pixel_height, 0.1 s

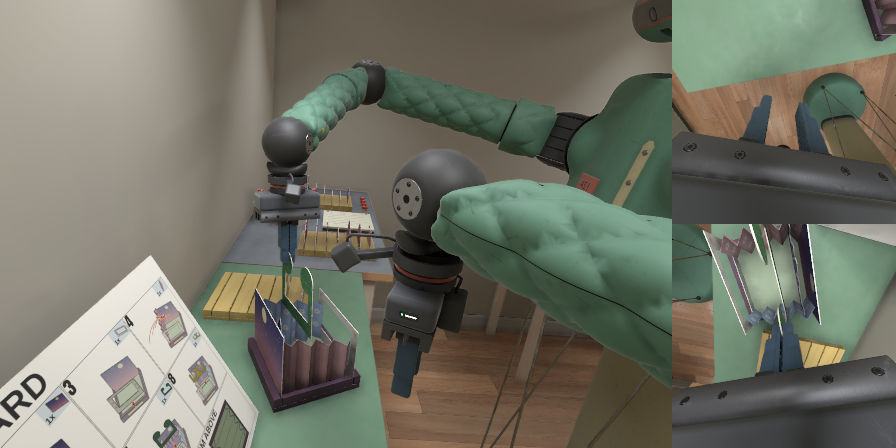R -65 302 654, 5 99 -9, -90 1 -43, 1. L 105 295 351, 0 100 0, 40 0 92, 30. Camera 519, 3 33 94, 100 -8 0

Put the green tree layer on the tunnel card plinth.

R286262203504500501499 L405372223
